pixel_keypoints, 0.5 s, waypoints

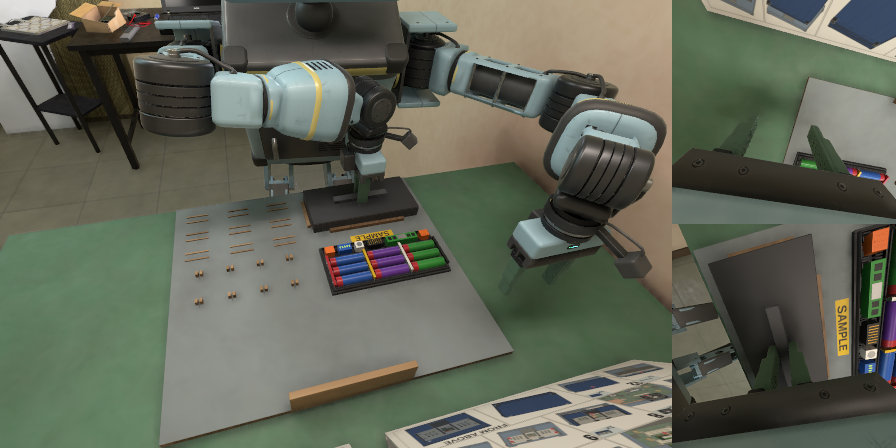R 53 -65 770, -2 71 71, 26 69 -68, 15. L 299 88 555, -2 71 71, -97 16 -19, 69. Base. Camera 546, 3 -71 -71

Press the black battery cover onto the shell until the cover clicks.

R527393517521456512525468518 L727502500 B500500500
